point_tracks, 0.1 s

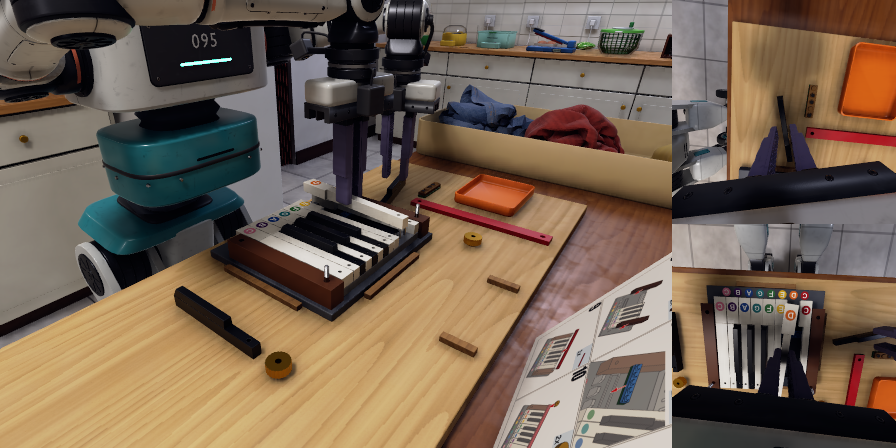R 20 -46 624, 0 89 46, 70 -32 64, 12. L 112 -99 791, 0 89 46, 91 19 -36, 22. Base. Camera 1145, 0 -89 -46
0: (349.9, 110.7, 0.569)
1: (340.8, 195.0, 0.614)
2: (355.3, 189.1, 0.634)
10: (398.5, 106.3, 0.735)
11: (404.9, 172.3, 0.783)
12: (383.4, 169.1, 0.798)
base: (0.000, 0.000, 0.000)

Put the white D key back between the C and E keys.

0: (349.6, 117.3, 0.589)
1: (342.5, 198.2, 0.635)
2: (353.5, 192.4, 0.654)
10: (398.4, 106.2, 0.734)
11: (404.9, 172.3, 0.782)
12: (383.4, 169.1, 0.798)
